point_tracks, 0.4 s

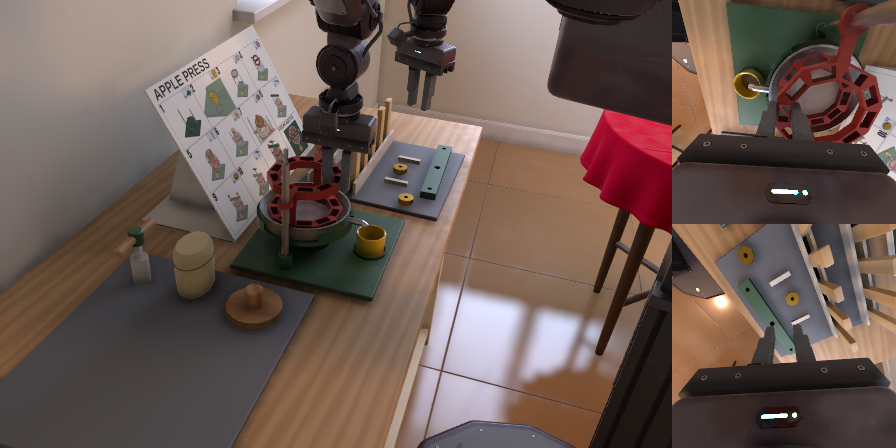R 168 -247 1277, -5 84 55, -72 -41 56, 24. L 0 -72 1070, -5 83 55, -95 -21 22, 19. Base. Camera 663, 5 -84 -55
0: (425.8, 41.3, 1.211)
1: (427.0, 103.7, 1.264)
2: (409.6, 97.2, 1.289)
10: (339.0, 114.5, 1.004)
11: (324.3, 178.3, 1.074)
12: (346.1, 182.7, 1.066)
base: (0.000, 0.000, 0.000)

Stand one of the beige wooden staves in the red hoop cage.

0: (425.7, 41.3, 1.211)
1: (427.0, 103.7, 1.264)
2: (409.5, 97.2, 1.289)
10: (339.3, 114.1, 1.003)
11: (320.2, 176.9, 1.075)
12: (350.5, 183.1, 1.063)
